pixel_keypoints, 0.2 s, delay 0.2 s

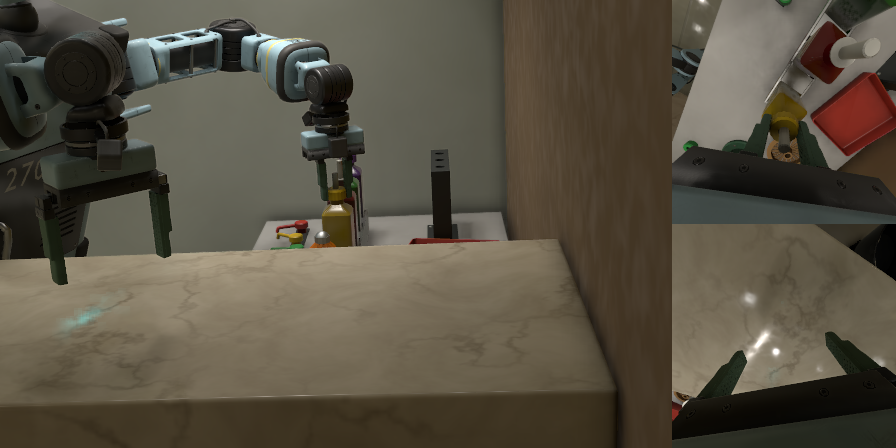R -243 38 1129, 7 95 30, -82 22 -53, 110. L 0 -60 1987, 7 96 29, 96 -14 25, 36. Base. Camera 705, -7 -95 -29

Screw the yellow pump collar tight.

R262389500 L495361500511453492487451508 B500500500
